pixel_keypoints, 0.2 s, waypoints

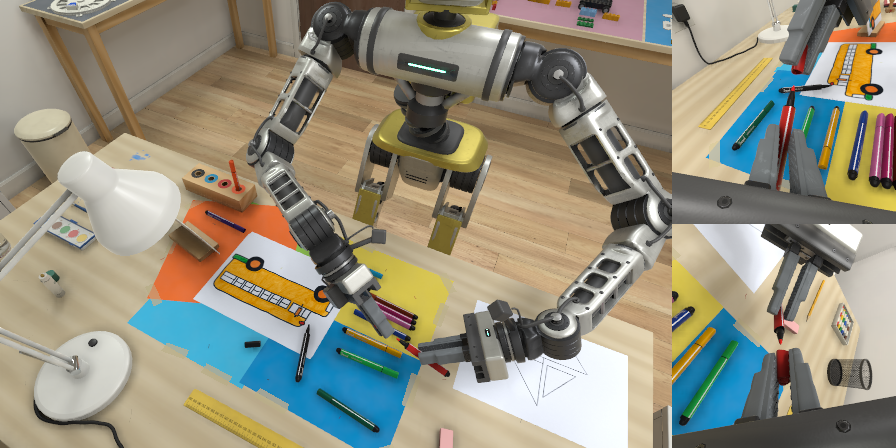R 80 176 680, 57 81 10, 28 -8 -96, 11. L 155 222 691, -93 24 29, 16 -46 87, 11. Base. Camera 777, -1 -66 -75

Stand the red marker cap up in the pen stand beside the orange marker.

R507570498545653490550656507 L660673499587683491588695505 B500500500
